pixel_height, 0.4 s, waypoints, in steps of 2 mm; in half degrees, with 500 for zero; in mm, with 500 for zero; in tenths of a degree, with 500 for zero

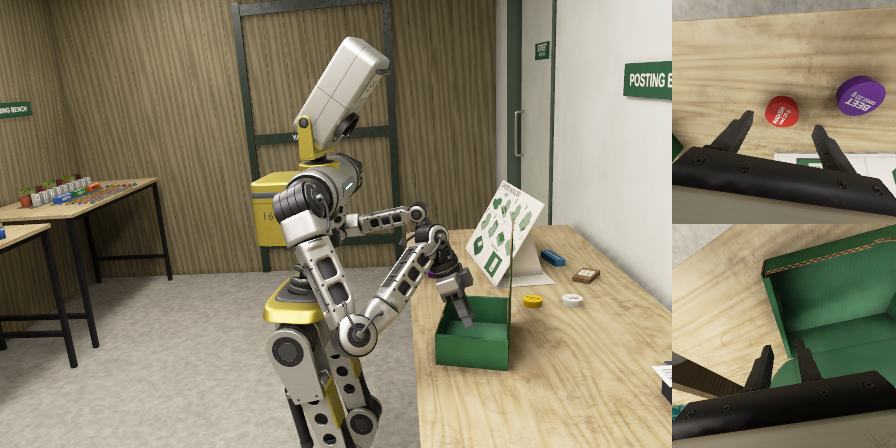R 263 551 1151, 36 93 -12, 31 0 95, 30. L 298 622 1668, 32 94 -12, 36 0 93, 82. Base. Camera 1476, -2 25 97, 100 8 0

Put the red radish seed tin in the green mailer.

R468318463 L443280410500500500500 B500500500
